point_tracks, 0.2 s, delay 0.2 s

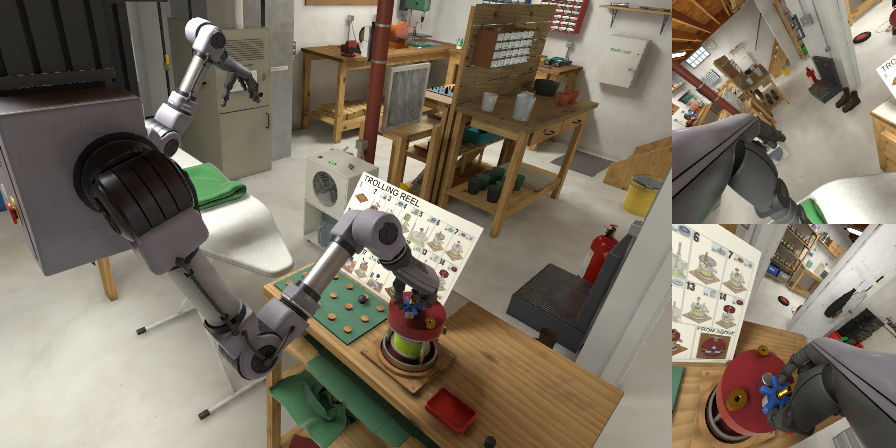R 167 175 961, -8 86 51, 99 3 11, 18, tips 15 23 125, 22 69 126, 5 43 74, -11 40 66, -27 38 59. L -299 -385 1375, -7 86 51, -73 30 -61, 96, tips 15 12 123, 26 -105 124, 5 -106 125, -16 -106 122, -40 -102 103. Base. Camera 805, 7 -86 -51
0: (421.2, 258.1, 0.900)
1: (403.0, 303.0, 0.959)
2: (420.0, 303.1, 0.963)
3: (0.015, 0.023, 0.125)
4: (0.022, 0.069, 0.126)
5: (0.005, 0.043, 0.074)
6: (-0.011, 0.040, 0.066)
7: (-0.027, 0.038, 0.059)
10: (237.7, 59.2, 1.314)
11: (222.8, 102.0, 1.339)
12: (254.9, 97.2, 1.410)
13: (0.015, 0.012, 0.123)
14: (0.026, -0.105, 0.124)
15: (0.005, -0.106, 0.125)
16: (-0.016, -0.106, 0.122)
17: (-0.040, -0.102, 0.103)
base: (0.000, 0.000, 0.000)

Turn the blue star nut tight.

0: (421.2, 258.2, 0.900)
1: (407.0, 303.0, 0.960)
2: (416.0, 303.4, 0.961)
3: (0.017, 0.039, 0.121)
4: (0.021, 0.053, 0.121)
5: (0.005, 0.043, 0.071)
6: (-0.011, 0.040, 0.063)
7: (-0.027, 0.038, 0.056)
10: (237.8, 59.3, 1.314)
11: (222.8, 102.1, 1.340)
12: (255.0, 97.2, 1.411)
